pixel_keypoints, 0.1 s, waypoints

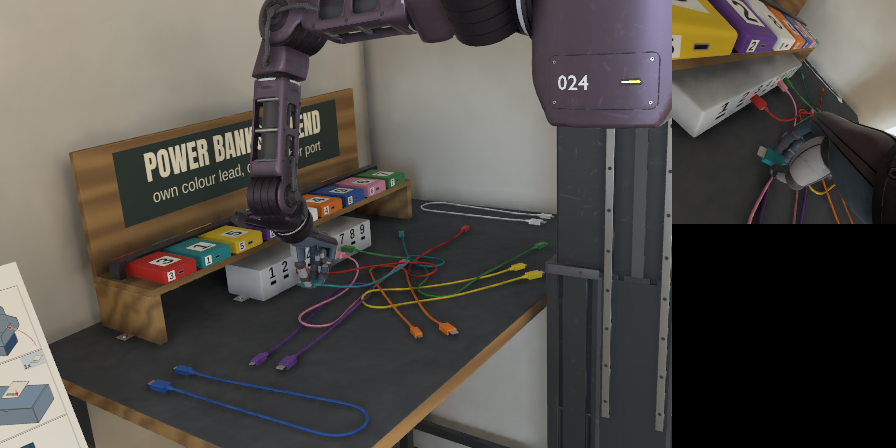R -39 96 1224, 9 95 29, 53 -29 80, 9, tips 12 29 104, 20 51 106, 5 50 105, -9 35 47, -18 35 43. Base. Camera 1322, -9 -95 -29

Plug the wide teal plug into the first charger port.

R483480481486586485494580478t502520492i498488495m500491495r500501499l500499501 B499500500
